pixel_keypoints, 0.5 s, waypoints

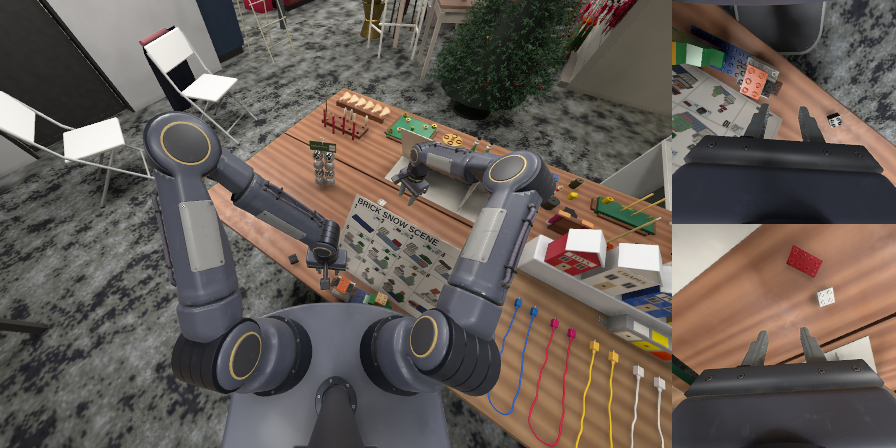R 278 -103 892, 0 53 85, -50 -73 46, 46. L -25 149 716, 1 53 85, -100 -8 5, 43. Base. Head 0 58. Camera 835, 0 -53 -85

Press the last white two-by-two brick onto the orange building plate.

R556423578556461572544447567 L456523552453554532470542557 B500500500 E500499
